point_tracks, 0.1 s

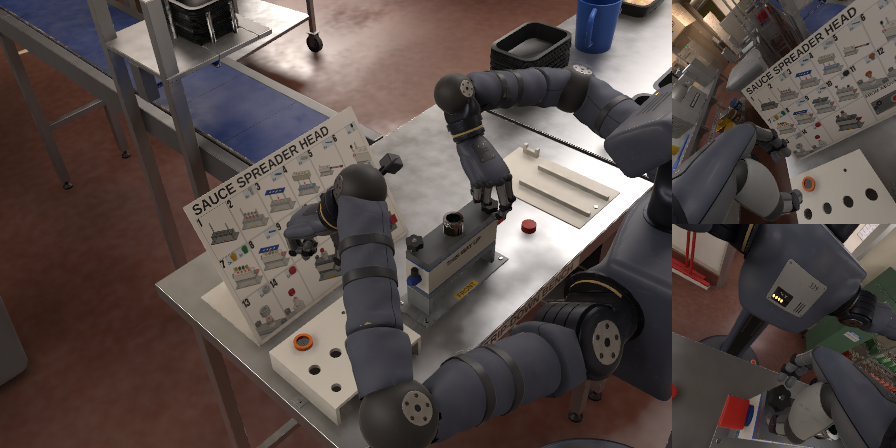R 293 -39 1387, 8 75 65, 47 55 -69, 41, tips 15 19 124, 24 74 125, 6 74 125, -9 40 66, -21 39 60. L -22 54 1195, 9 75 66, 78 35 -51, 44, tips 15 -17 124, 24 -76 125, 6 -76 125, -10 -40 66, -22 -39 59. Base. Camera 1070, -9 -75 -66
0: (493.4, 150.9, 1.309)
1: (479.9, 194.3, 1.408)
2: (499.8, 211.2, 1.366)
3: (0.015, 0.019, 0.124)
4: (0.024, 0.074, 0.125)
5: (0.006, 0.074, 0.125)
6: (-0.009, 0.040, 0.066)
7: (-0.021, 0.039, 0.060)
10: (313.7, 199.2, 1.116)
11: (337.2, 263.4, 1.179)
12: (306.7, 248.6, 1.212)
13: (0.015, -0.017, 0.124)
14: (0.024, -0.076, 0.125)
15: (0.006, -0.076, 0.125)
16: (-0.010, -0.040, 0.066)
17: (-0.022, -0.039, 0.059)
base: (0.000, 0.000, 0.000)

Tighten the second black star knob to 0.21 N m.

0: (492.9, 151.4, 1.308)
1: (474.5, 198.3, 1.400)
2: (504.6, 207.6, 1.373)
3: (0.016, 0.019, 0.124)
5: (0.006, 0.075, 0.125)
6: (-0.010, 0.039, 0.066)
7: (-0.021, 0.039, 0.059)
10: (313.8, 199.2, 1.116)
11: (337.4, 263.5, 1.178)
12: (306.8, 248.6, 1.211)
17: (-0.021, -0.039, 0.059)
